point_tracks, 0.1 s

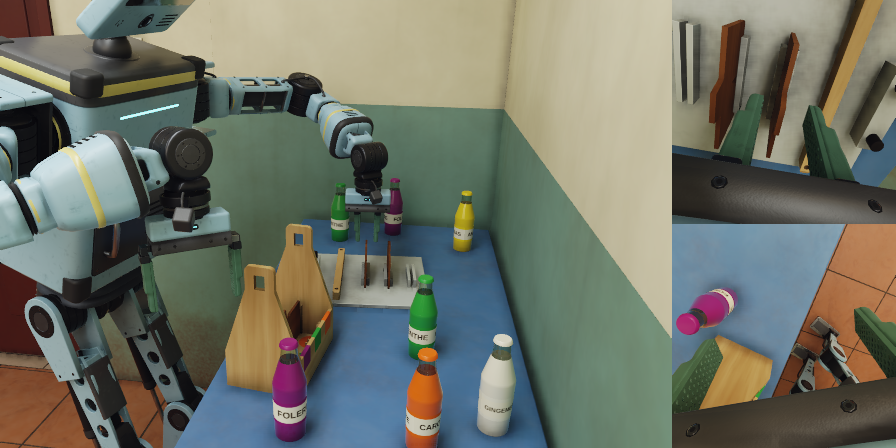R -205 103 863, 4 97 25, -91 14 -40, 110. L 79 31 1511, -1 94 35, -100 -3 5, 35. Base. Camera 697, 1 -94 -35
0: (186.2, 213.5, 0.833)
1: (238.0, 285.3, 0.889)
2: (148.8, 302.0, 0.837)
10: (367.2, 190.5, 1.469)
11: (355.1, 235.0, 1.513)
12: (376.5, 235.7, 1.510)
base: (0.000, 0.000, 0.000)

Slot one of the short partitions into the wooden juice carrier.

0: (186.2, 213.4, 0.833)
1: (238.0, 285.2, 0.889)
2: (148.8, 302.0, 0.837)
10: (367.1, 194.2, 1.472)
11: (355.0, 238.5, 1.516)
12: (376.3, 239.2, 1.513)
